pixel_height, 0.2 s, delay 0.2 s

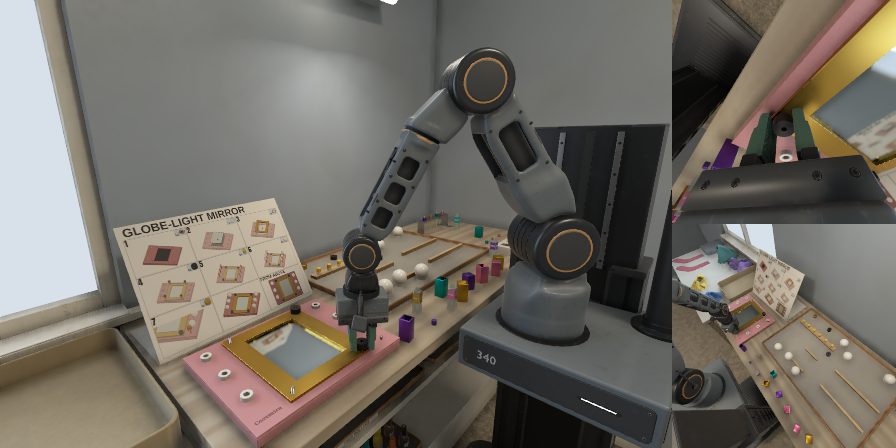R 38 403 622, -1 100 0, -100 -1 -9, 24. Base. Camera 450, -1 25 97, 100 3 0

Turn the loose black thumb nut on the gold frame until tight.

R361339047500600499493 B500500500
